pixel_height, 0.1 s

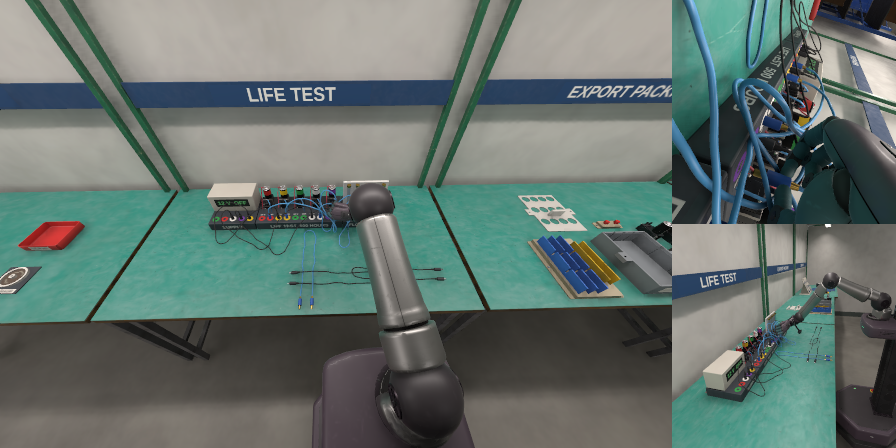R 1 697 727, -20 38 90, -98 -6 -19, 1, tips 17 35 106, 18 57 108, 6 45 62, -10 43 55, -22 42 50. Base. Camera 785, 0 74 67, 100 0 0

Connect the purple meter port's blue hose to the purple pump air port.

R335209082505500501499t501510495i502490495m500500500r500500500l500500500 B500500500
